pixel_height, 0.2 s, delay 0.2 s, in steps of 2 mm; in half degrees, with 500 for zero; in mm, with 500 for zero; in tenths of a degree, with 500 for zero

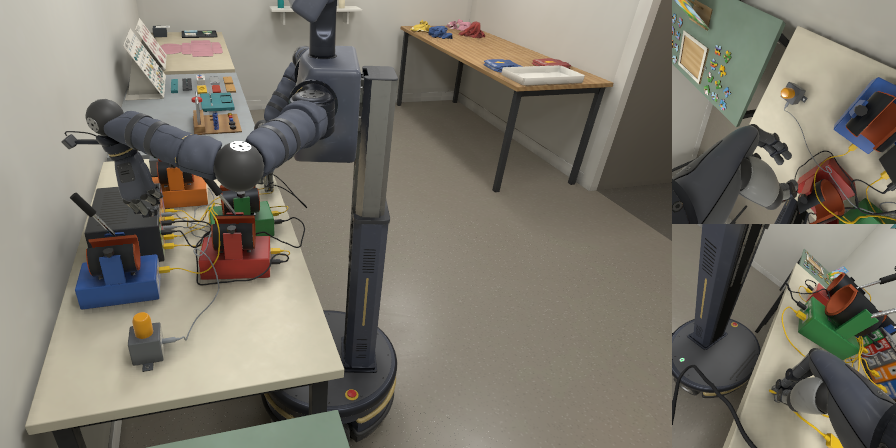R -223 890 1708, 0 100 0, 9 0 -100, 0, tips 15 44 125, 24 48 125, 6 49 126, -10 43 56, -22 42 51. L -411 578 1032, 23 74 63, -15 -61 78, 29, tips 15 -25 124, 23 -68 126, 6 -69 125, -10 -40 66, -22 -39 59. Base. Camera 1711, 2 52 85, 100 -4 0

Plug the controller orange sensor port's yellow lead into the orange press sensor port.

R268187411500500500532t499477499i500524500m500523499r500497508l501497507 L150199566500500500501t499501500i500499500m500500500r500500500l501500499 B500500500
